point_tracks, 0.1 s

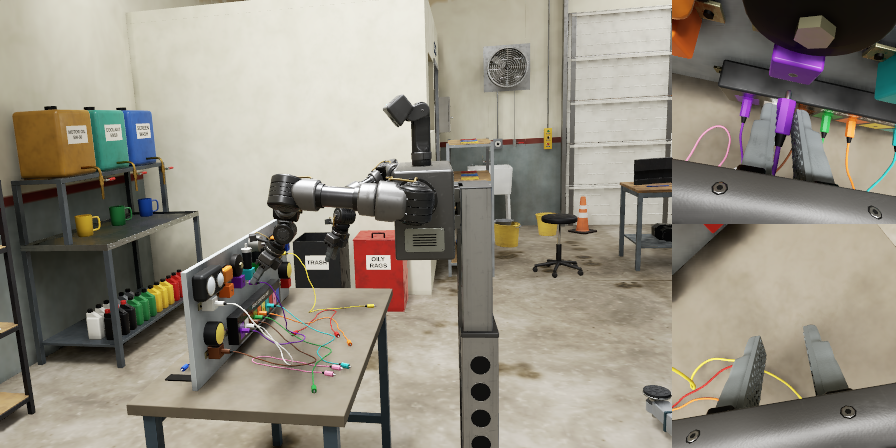R -23 145 2529, -28 86 42, 62 -17 76, 33. L -282 194 2044, -53 81 27, 21 -18 96, 15. Base. Camera 1584, -5 -98 -17
0: (337.6, 232.9, 2.478)
1: (325.8, 258.1, 2.509)
2: (333.6, 255.5, 2.549)
10: (271.2, 251.6, 2.012)
11: (255.6, 277.6, 2.061)
12: (252.2, 280.3, 2.028)
base: (0.000, 0.000, 0.000)

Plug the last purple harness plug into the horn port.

10: (269.4, 251.2, 2.014)
11: (253.6, 277.5, 2.059)
12: (250.8, 279.7, 2.032)
